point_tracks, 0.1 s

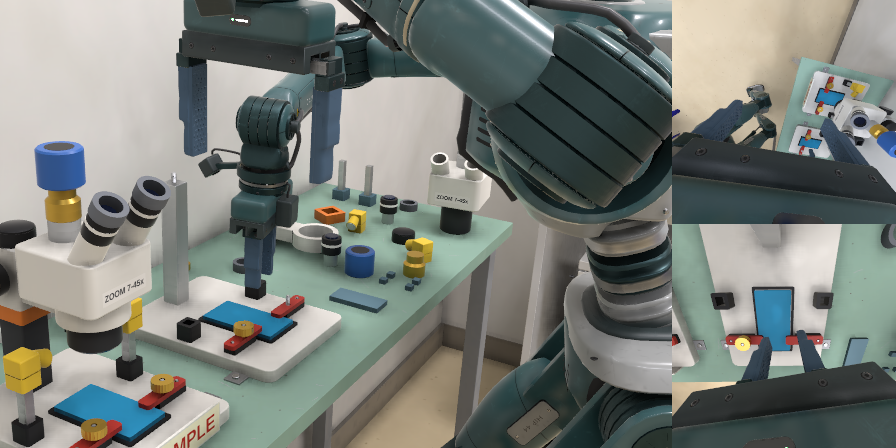R -104 64 1162, -8 92 37, 27 -34 90, 36. L -64 -57 691, -5 93 35, -87 -21 44, 110. Base. Camera 541, 4 -94 -35
0: (262.2, 187.2, 1.117)
1: (250.6, 279.0, 1.137)
2: (265.3, 262.9, 1.187)
10: (257.9, -1.8, 0.648)
11: (190.4, 137.9, 0.719)
12: (325.4, 166.5, 0.662)
base: (0.000, 0.000, 0.000)

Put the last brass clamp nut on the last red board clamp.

0: (266.3, 182.5, 1.130)
1: (257.2, 273.8, 1.149)
2: (264.8, 257.1, 1.201)
10: (258.0, -1.9, 0.648)
11: (190.4, 137.8, 0.719)
12: (325.5, 166.4, 0.662)
